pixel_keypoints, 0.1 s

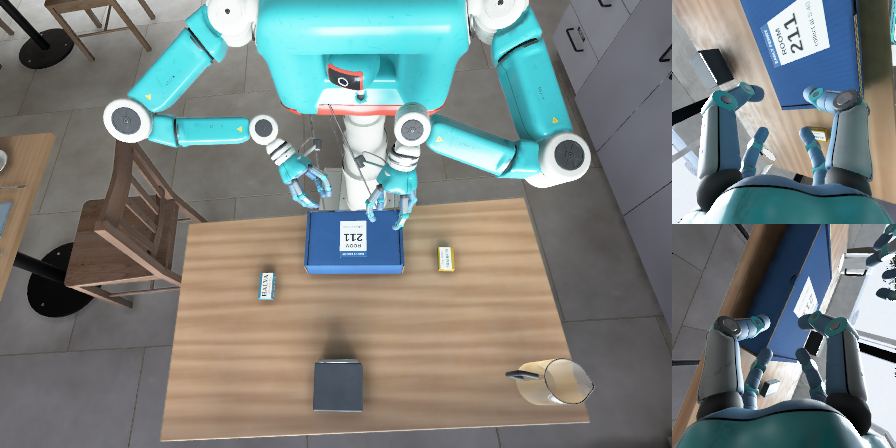R -44 -65 946, 61 76 22, -29 48 -83, 45, tips 0 -29 123, 29 0 123, 0 29 123, -29 0 123. L 117 -20 836, -13 80 58, -36 -59 72, 59, tips 0 36 123, 37 0 123, 0 -36 123, -36 0 123. Base. Camera 918, -9 -42 -90

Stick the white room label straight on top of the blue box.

R449404493484451498475470491t500498500i502500500m500502500r498500500 L568414498546471500564503494t500500500i500500500m500500500r500500500 B500500500
